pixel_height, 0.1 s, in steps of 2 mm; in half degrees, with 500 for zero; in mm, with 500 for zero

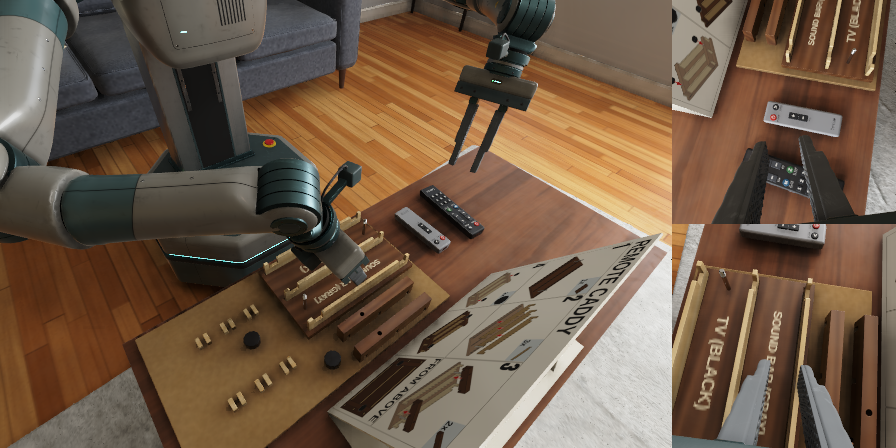R 44 506 367, 34 90 27, 62 0 -78, 29. L 269 422 572, -22 91 -36, -85 1 52, 32. Camera 1014, 3 73 68, 100 -3 0

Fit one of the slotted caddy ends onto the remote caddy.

R360297251499500499503 L464161296500500500500
